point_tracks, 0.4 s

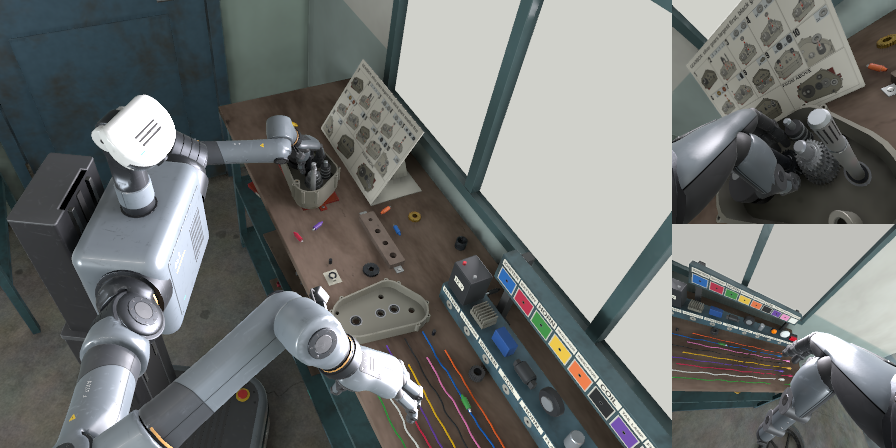R 61 270 907, -5 66 75, 99 10 -2, 96, tips 17 -13 122, 29 106 123, 6 107 125, -18 107 121. L -82 -184 1800, -4 66 75, -72 50 -48, 40, tips 16 -17 124, 26 -74 125, 6 -74 125, -13 -42 61. Base. Camera 1303, 5 -66 -75
0: (381.1, 354.8, 0.817)
1: (336.9, 387.6, 0.908)
2: (409.0, 395.3, 0.905)
3: (0.017, -0.013, 0.122)
4: (0.029, 0.106, 0.123)
5: (0.006, 0.107, 0.125)
6: (-0.018, 0.107, 0.121)
10: (309.4, 136.2, 1.709)
11: (302.0, 169.6, 1.785)
12: (316.2, 161.1, 1.814)
13: (0.016, -0.017, 0.124)
14: (0.026, -0.074, 0.125)
15: (0.006, -0.074, 0.125)
16: (-0.013, -0.042, 0.061)
base: (0.000, 0.000, 0.000)

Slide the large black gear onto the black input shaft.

0: (381.1, 354.9, 0.817)
1: (336.9, 387.6, 0.908)
2: (409.0, 395.4, 0.905)
10: (310.4, 123.0, 1.664)
11: (301.4, 158.7, 1.738)
12: (318.5, 148.5, 1.772)
13: (0.016, -0.012, 0.124)
14: (0.027, -0.081, 0.125)
15: (0.006, -0.081, 0.125)
16: (-0.013, -0.041, 0.066)
